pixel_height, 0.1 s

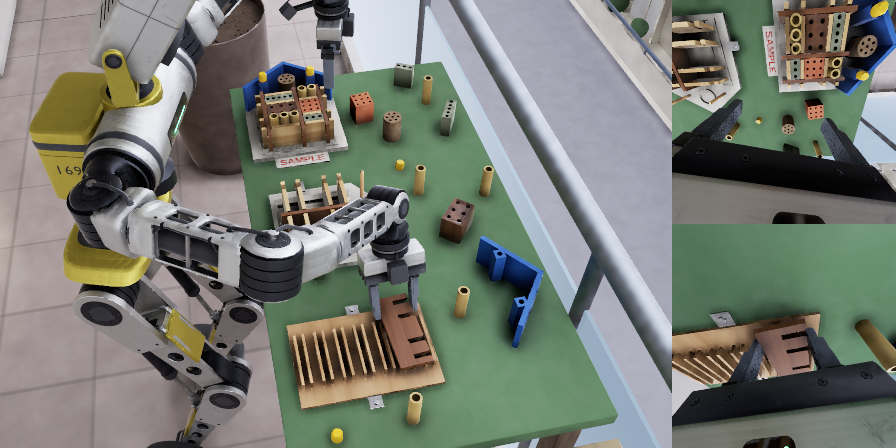R 90 1080 774, 9 94 -33, 96 1 27, 59. L -22 886 1245, 0 100 0, 9 0 100, 110. Base. Camera 1112, -1 74 67, 100 2 0

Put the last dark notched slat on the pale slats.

R394303042500500500490 L331064226500500500500 B500500500
